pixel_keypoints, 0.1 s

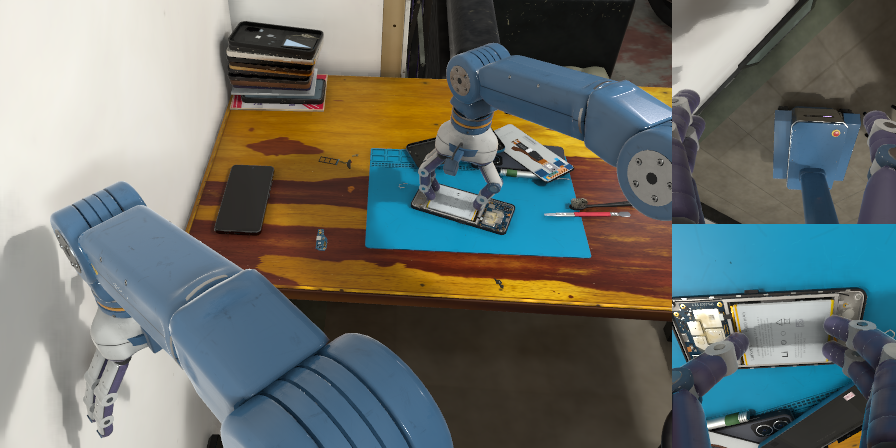R 198 -47 1098, -1 69 72, -91 -30 28, 60, tips 0 -37 146, 12 39 147, -12 39 147. L -196 172 746, 1 71 71, 76 -46 45, 126, tips 0 75 145, 12 -74 147, -12 -74 147. Camera 1533, -1 -71 -71

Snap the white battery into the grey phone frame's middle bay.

R629371499637465502600448498t500526493i500480496m500480496 L300630500379676500265786500
